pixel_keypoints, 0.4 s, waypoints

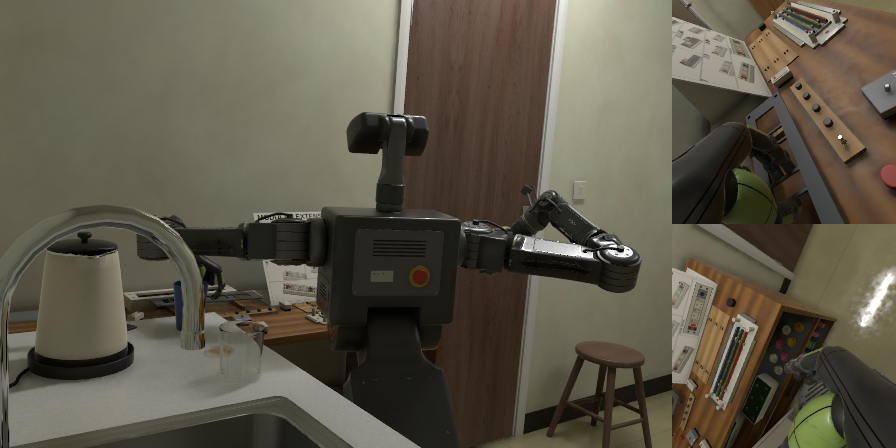R 386 67 1782, -97 24 -4, 15 73 67, 96, tips 15 -12 123, 21 106 124, 4 106 125, -13 107 122, -28 104 102. L -367 208 1883, -6 99 14, -85 2 -52, 22, tips 15 -30 124, 23 -66 125, 6 -67 124, -10 -40 62, -21 -39 56. Base. Camera 534, 6 -99 -14

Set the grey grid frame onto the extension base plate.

R683519499t500500500i500500500m500500500r500500500l500500500 L391522480385585482395584478t503475491i498514495m500513495r500500496l500500498 B500500500
